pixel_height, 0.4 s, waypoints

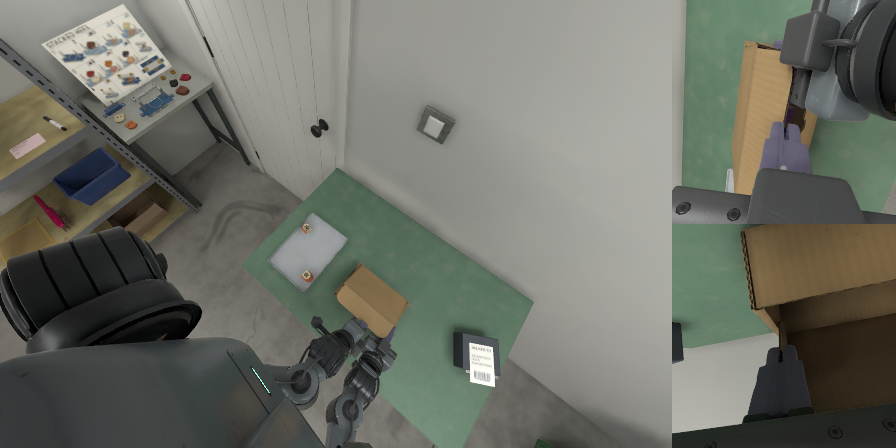R 178 873 -3, 55 51 66, -76 -1 65, 2. L 78 803 4, 47 83 31, -53 55 -65, 2. Base. Camera 986, 0 92 39, 100 0 0

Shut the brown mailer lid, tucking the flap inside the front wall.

R389328114500500500522 L362325188498500502504 B500500500
